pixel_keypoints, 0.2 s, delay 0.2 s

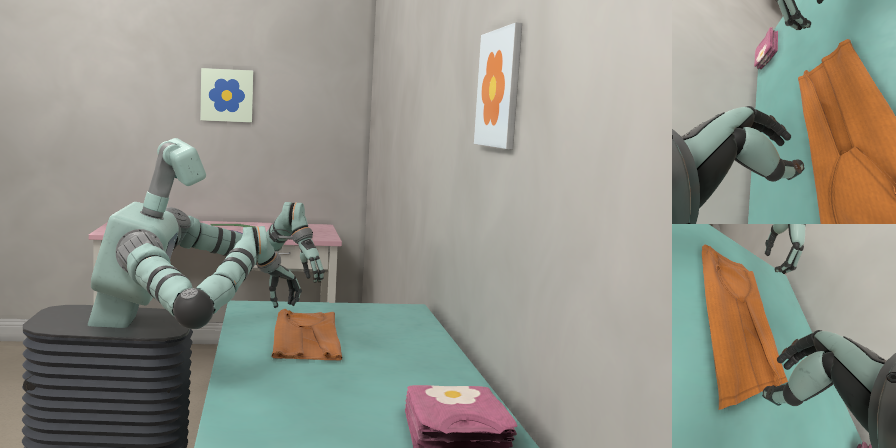R -141 210 2046, 0 99 13, 77 -8 63, 37, tips 12 15 104, 18 64 106, 3 64 106. L -72 161 2306, 9 95 29, -56 -19 81, 32, tips 13 -18 104, 18 -61 105, 4 -63 105. Base. Camera 656, 4 -99 -14

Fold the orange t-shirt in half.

R446558493440626494452620495t500500500i500500500m500500500 L478533473480586474488594468t499503500i500497500m500499500 B500500500
